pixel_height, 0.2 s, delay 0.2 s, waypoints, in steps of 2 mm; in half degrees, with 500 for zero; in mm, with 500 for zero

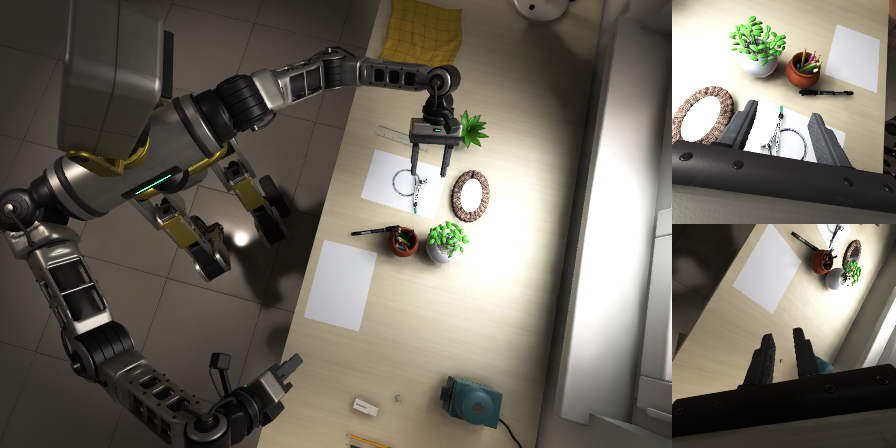R -89 771 -117, 46 81 37, 64 -59 49, 23. L 220 913 309, -4 65 -76, -100 4 8, 60. Camera 1803, 0 98 19, 100 0 0

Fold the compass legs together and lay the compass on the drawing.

R290364516500502500500 L428169447500501499500
